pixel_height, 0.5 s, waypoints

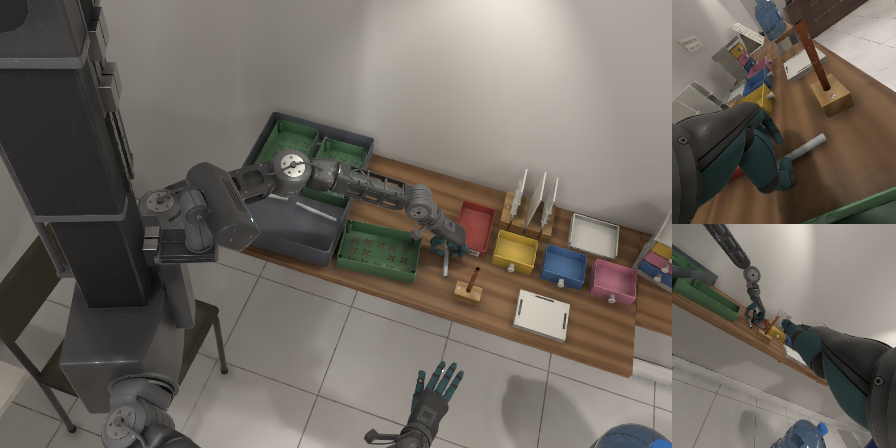R 297 1395 575, 26 88 39, 45 -47 76, 30, tips 56 104 74, 27 144 97, 4 153 102, -18 145 97. L 410 1479 1055, 5 100 0, -99 5 15, 12, tips 18 -28 106, 18 -66 108, 6 -44 74, -10 -40 66. Base. Camera 1500, 5 79 61, 100 -6 0

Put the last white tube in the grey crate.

R427405105500500500499t500500500i500499501m501500500r500500500 L445259000500500500501t500500500i500500500m500500500r500500500 B500500500
